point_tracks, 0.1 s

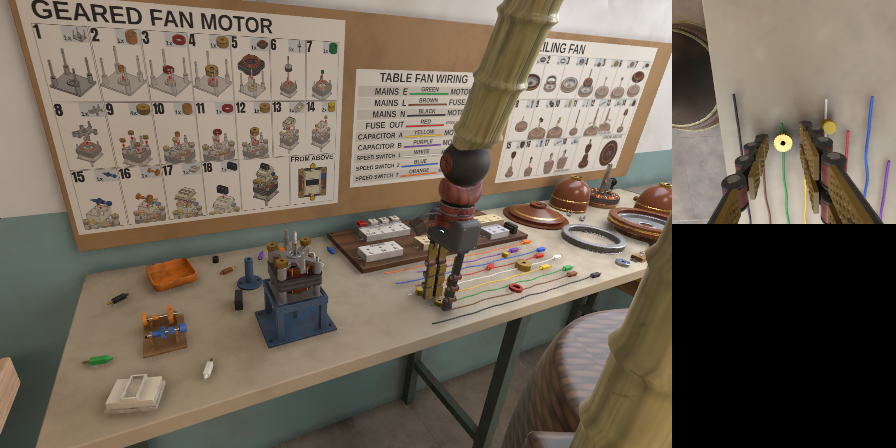R 214 145 761, -4 91 41, -41 -39 83, 34. Camera 459, 4 -91 -41
0: (449.1, 241.7, 0.711)
1: (447.9, 301.0, 0.738)
2: (431.2, 286.7, 0.783)

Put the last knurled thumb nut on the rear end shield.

0: (448.9, 241.5, 0.711)
1: (442.2, 296.2, 0.752)
2: (436.0, 290.9, 0.769)
